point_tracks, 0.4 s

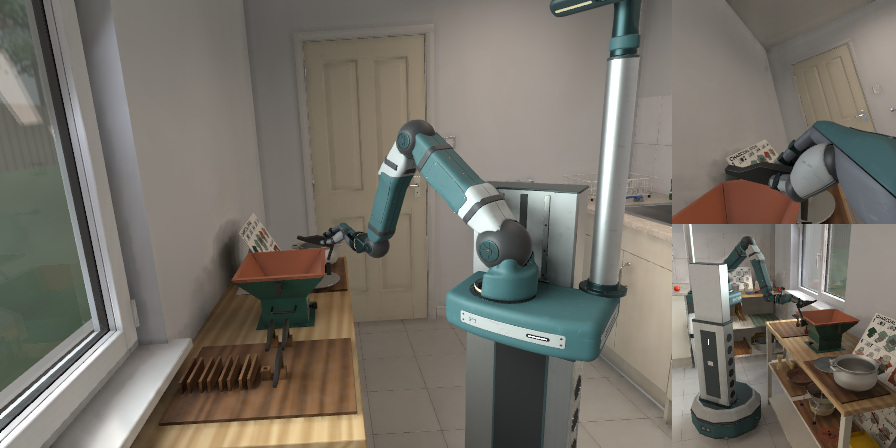R -41 55 1441, -84 34 42, 14 -61 78, 4, tips 15 37 124, 20 55 126, 4 56 125. Base. Camera 668, -6 -97 -23
0: (353.1, 227.3, 1.390)
1: (322.4, 241.2, 1.432)
2: (323.6, 236.7, 1.450)
3: (0.015, 0.037, 0.124)
4: (0.020, 0.055, 0.126)
5: (0.004, 0.056, 0.125)
base: (0.000, 0.000, 0.000)

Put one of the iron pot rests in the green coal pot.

0: (352.5, 228.9, 1.393)
1: (322.0, 242.1, 1.436)
2: (323.0, 238.3, 1.452)
3: (0.021, 0.068, 0.109)
4: (0.019, 0.034, 0.116)
5: (0.005, 0.047, 0.120)
